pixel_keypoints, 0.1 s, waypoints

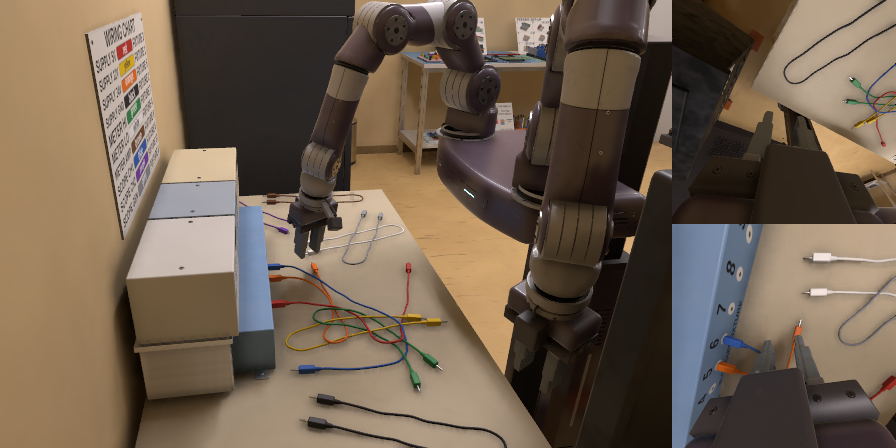R -63 53 1167, -15 79 59, 77 -28 57, 30. L 260 188 684, 6 80 59, -55 -47 69, 32. Base. Camera 1415, 1 -90 -43

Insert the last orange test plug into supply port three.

R482476505467540517488534506 L716616500683696500715735500 B500500500
